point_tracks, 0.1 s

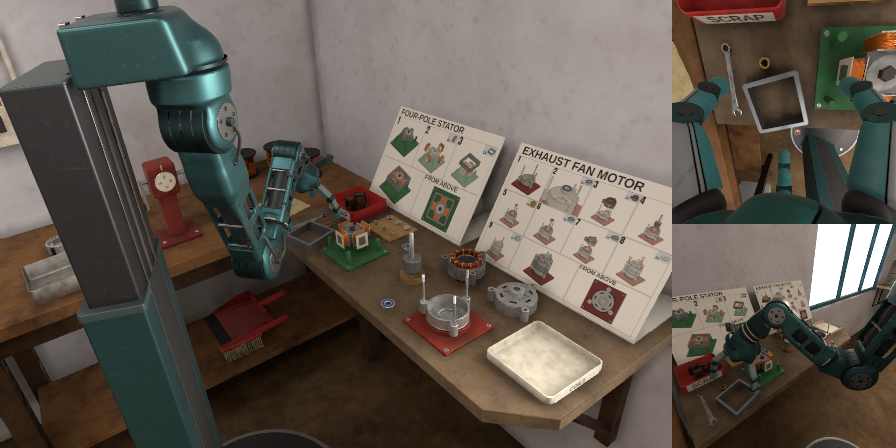R -64 -39 1380, 23 73 64, 6 65 -76, 135, tips 0 -76 153, 66 38 153, -66 38 153. Base. Camera 732, -9 -87 -49
0: (299.8, 174.2, 1.303)
1: (311.3, 192.0, 1.439)
2: (312.4, 227.4, 1.321)
3: (0.000, -0.076, 0.153)
4: (0.066, 0.038, 0.153)
5: (-0.066, 0.038, 0.153)
base: (0.000, 0.000, 0.000)

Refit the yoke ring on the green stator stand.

0: (299.7, 172.6, 1.318)
1: (309.5, 192.9, 1.452)
2: (309.9, 226.0, 1.329)
